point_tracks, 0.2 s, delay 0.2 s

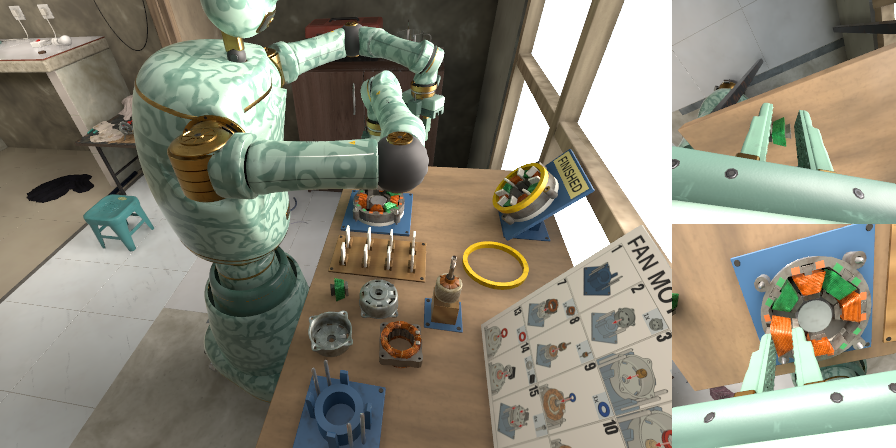R 114 -125 913, 7 77 64, -21 64 -74, 18. L 244 -259 1046, 7 76 64, 68 43 -59, 24. Base. Camera 593, -7 -76 -64
0: (380.3, 129.9, 0.837)
1: (380.8, 169.9, 0.927)
2: (378.9, 177.9, 0.899)
10: (421.9, 93.3, 0.969)
11: (424.7, 136.5, 1.033)
12: (412.3, 132.1, 1.059)
base: (0.000, 0.000, 0.000)

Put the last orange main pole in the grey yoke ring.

0: (380.4, 133.5, 0.842)
1: (380.4, 174.6, 0.926)
2: (379.4, 178.9, 0.911)
10: (421.9, 93.3, 0.968)
11: (424.7, 136.4, 1.032)
12: (412.3, 132.1, 1.059)
